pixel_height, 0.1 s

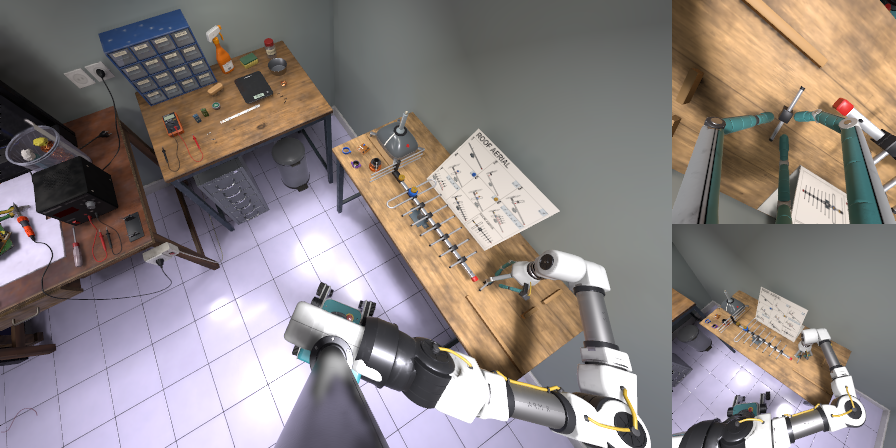R 629 974 138, 0 100 0, -59 0 81, 36, tips 0 -24 200, 21 12 199, -21 12 200. Base. Camera 1035, -1 93 36, 100 1 0

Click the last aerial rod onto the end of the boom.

R494280055500500500501t500500500i500500500m500500500 B500500500
